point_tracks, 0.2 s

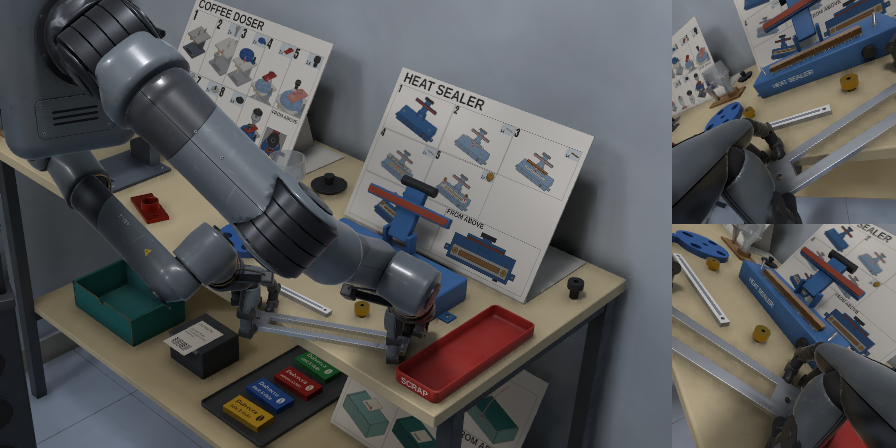R 96 196 1675, -11 85 52, 27 -47 84, 24, tips 18 19 107, 26 74 109, 6 45 64, -14 42 56. L -125 162 1726, 10 88 47, -27 48 -84, 24, tips 17 -19 108, 26 -74 109, 6 -45 63, -14 -43 56. Base. Camera 1001, 2 -87 -50
0: (407.0, 284.7, 1.613)
1: (392.8, 354.9, 1.657)
2: (399.0, 339.0, 1.694)
3: (0.018, 0.019, 0.107)
4: (0.026, 0.074, 0.109)
5: (0.006, 0.045, 0.064)
6: (-0.014, 0.042, 0.056)
10: (248.0, 259.1, 1.670)
11: (253.4, 330.1, 1.708)
12: (262.5, 315.0, 1.745)
13: (0.017, -0.019, 0.108)
14: (0.026, -0.074, 0.109)
15: (0.006, -0.045, 0.063)
16: (-0.014, -0.043, 0.056)
base: (0.000, 0.000, 0.000)

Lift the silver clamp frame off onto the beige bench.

0: (407.7, 286.6, 1.615)
1: (393.2, 357.1, 1.657)
2: (399.6, 340.5, 1.696)
3: (0.018, 0.017, 0.107)
4: (0.026, 0.074, 0.108)
6: (-0.013, 0.043, 0.056)
10: (248.7, 259.8, 1.674)
11: (253.5, 331.0, 1.711)
12: (262.9, 315.7, 1.749)
13: (0.017, -0.018, 0.108)
14: (0.026, -0.075, 0.109)
16: (-0.013, -0.043, 0.056)
